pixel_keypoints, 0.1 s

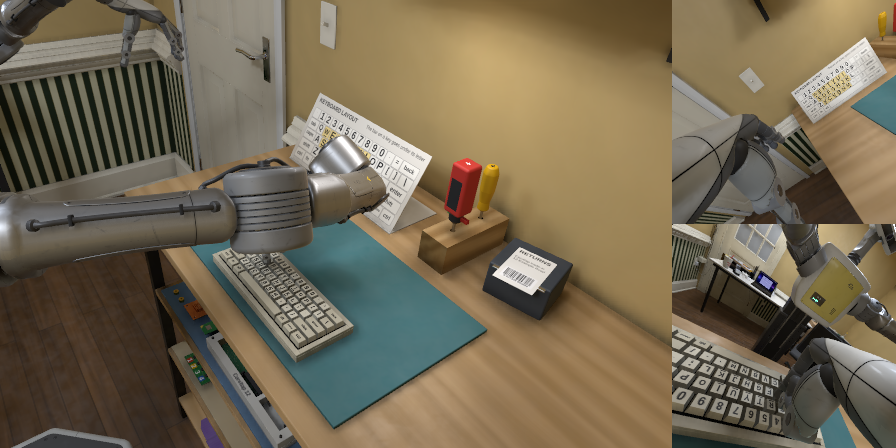R -130 64 968, -24 83 50, -90 0 -43, 0, tips 22 47 87, 19 51 134, 6 47 81, -11 44 72. L -413 -373 1148, -5 81 58, -80 32 -51, 104, tips 9 10 133, 25 -112 135, 7 -113 135, -11 -113 131. Base. Camera 675, 5 -81 -58

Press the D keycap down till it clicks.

R438469509433549508423549508t500501500i500501501m500499500r500500500 L307166499288257499342245499 B500500500
